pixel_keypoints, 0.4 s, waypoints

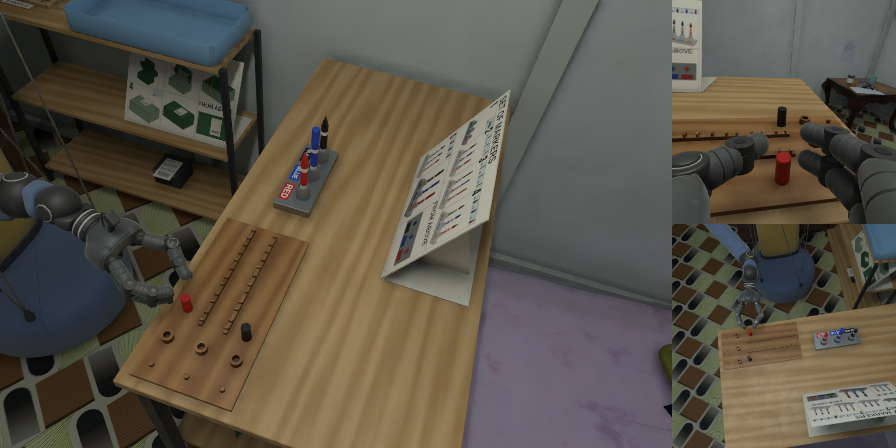R -307 109 936, 83 55 -4, -46 65 -61, 30, tips 0 -27 176, 15 25 178, -15 26 178. Base. Camera 886, 8 -65 -76

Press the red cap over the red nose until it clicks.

R287537506347574508328606505t500500500i500500500m500500500 B500500500
